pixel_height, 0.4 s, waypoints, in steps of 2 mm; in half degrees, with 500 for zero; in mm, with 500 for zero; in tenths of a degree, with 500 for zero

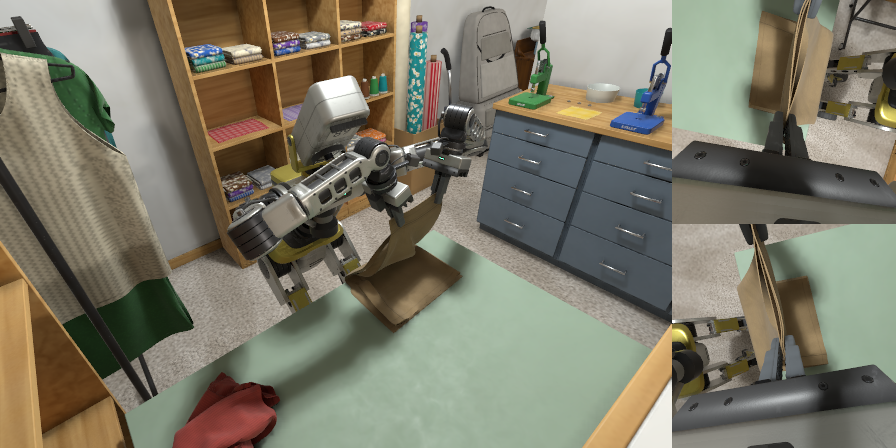R 116 526 758, 31 94 17, 61 -6 -79, 6. L 229 527 850, -24 94 -25, -61 5 79, 5. Base. Camera 1523, -4 57 82, 100 7 0

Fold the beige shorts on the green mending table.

R401226492505500504499 L439203492505500504499 B500500500
